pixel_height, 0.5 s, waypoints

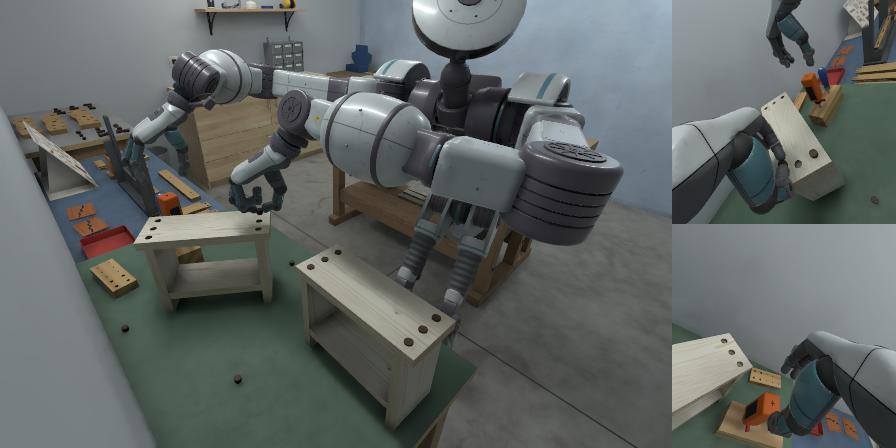R -437 351 803, -9 100 2, -84 -6 -54, 70, tips 21 13 153, 30 103 155, 6 103 155. L -177 400 683, 0 100 0, 99 0 15, 2, tips 24 -41 133, 27 -72 135, 9 -55 81. Base. Camera 646, 0 53 85, 100 0 0

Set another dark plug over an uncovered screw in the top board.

R162172294499500500501t500500500i500500500m500500500 L258216237500500500498t500497499i501503499m500501501 B500500500
